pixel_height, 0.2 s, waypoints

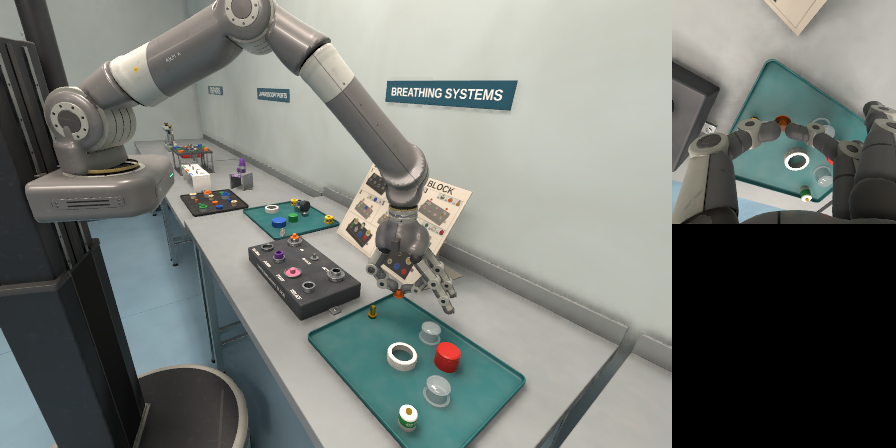R 162 412 597, 8 100 -3, 91 -9 -40, 4, tips 0 -16 158, 30 108 169, 0 12 160, -30 108 169. Base. Camera 487, 2 39 92, 100 -4 0

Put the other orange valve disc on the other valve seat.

R381274097501500503496t500504498i500492505m500494497r500492505
